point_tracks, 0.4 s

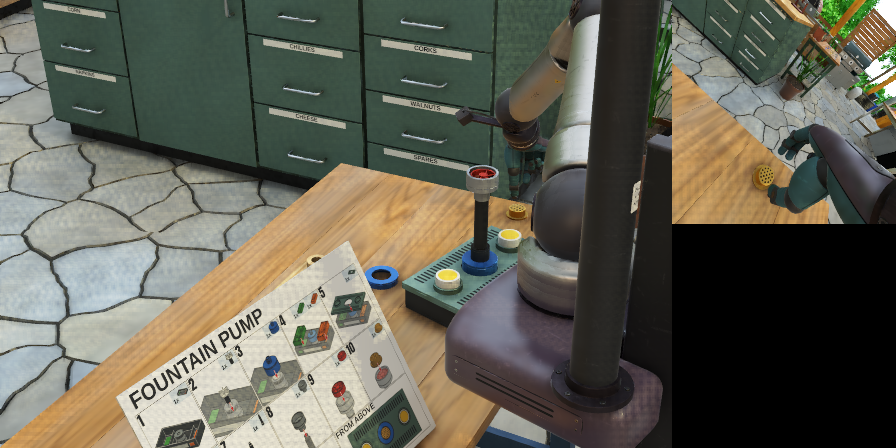R 349 -76 1987, 4 86 50, 37 -48 79, 44, tips 15 17 124, 24 76 126, 6 76 125, -10 40 66, -21 39 59. Base. Camera 1017, -4 -86 -50
0: (520.3, 125.9, 1.927)
1: (513.6, 190.7, 1.962)
2: (521.3, 175.6, 2.013)
3: (0.015, 0.017, 0.124)
4: (0.024, 0.076, 0.126)
5: (0.006, 0.076, 0.125)
6: (-0.010, 0.040, 0.066)
7: (-0.021, 0.039, 0.059)
base: (0.000, 0.000, 0.000)

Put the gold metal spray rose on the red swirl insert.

0: (519.5, 139.8, 1.940)
1: (512.7, 203.9, 1.975)
2: (520.6, 188.5, 2.026)
3: (0.015, 0.018, 0.124)
4: (0.023, 0.077, 0.126)
6: (-0.010, 0.040, 0.067)
